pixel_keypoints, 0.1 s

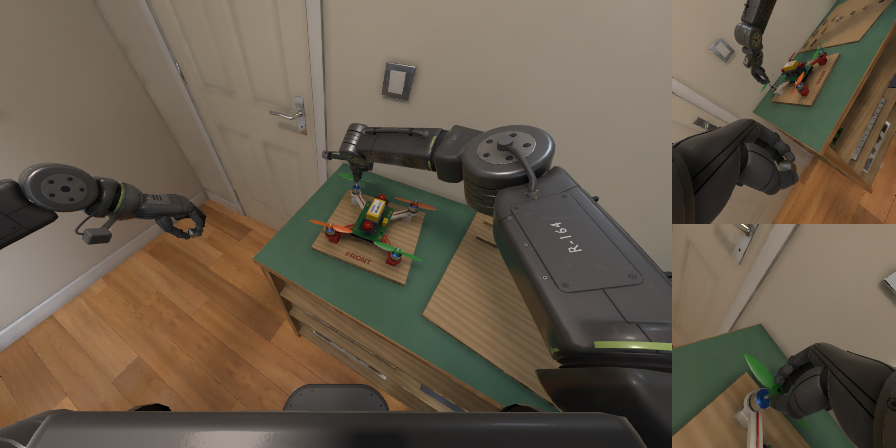R 66 -146 706, 3 63 78, 27 -75 60, 9, tips 13 28 104, 20 51 105, 5 50 105, -9 36 47, -18 35 43. L -318 19 493, 0 64 77, -78 48 -40, 10, tips 12 -29 105, 20 -50 105, 5 -52 105, -8 -36 47, -18 -35 43. Base. Head 0 50. Camera 563, 0 -64 -77

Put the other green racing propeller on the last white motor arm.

R522378501519433505521427497t501510497i499495499m500496498r500499500l500500500 L323451500351514504361509496t500492498i499503499m500504499r500500500l500500500 B500500500
